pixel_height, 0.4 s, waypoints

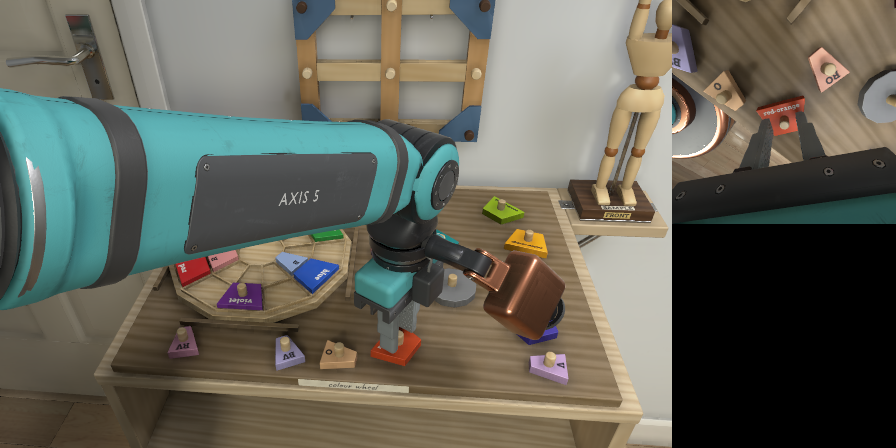R 56 495 443, 0 100 0, 62 0 78, 30. Camera 541, -2 60 80, 100 4 0

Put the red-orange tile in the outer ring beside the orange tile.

R397332043500500500470
